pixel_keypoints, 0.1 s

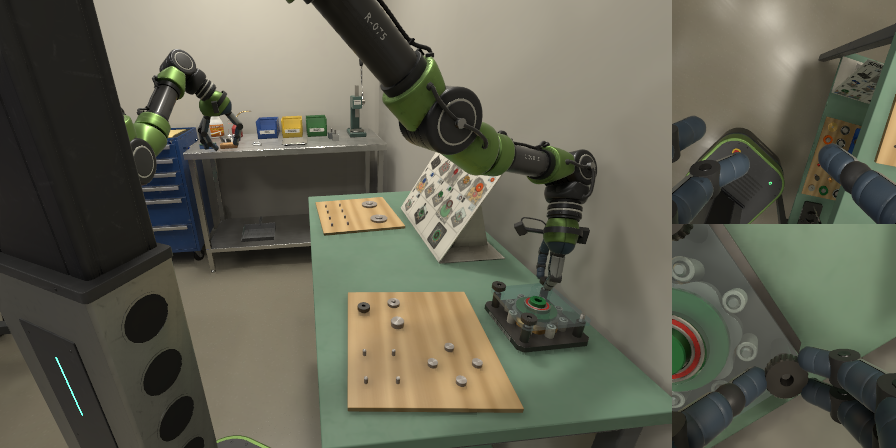R 462 119 777, 7 87 49, 36 -48 80, 19, tips 0 -19 145, 12 17 146, -12 18 146. L -343 -252 1103, 8 83 56, 95 -23 20, 57, tips 0 31 145, 12 -57 147, -12 -29 147. Base. Camera 515, -3 -91 -41

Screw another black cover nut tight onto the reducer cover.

R722509500709584508709575492t500510497i500493498m500491497 L379319500t500500500i500500500m500499500 B500500500
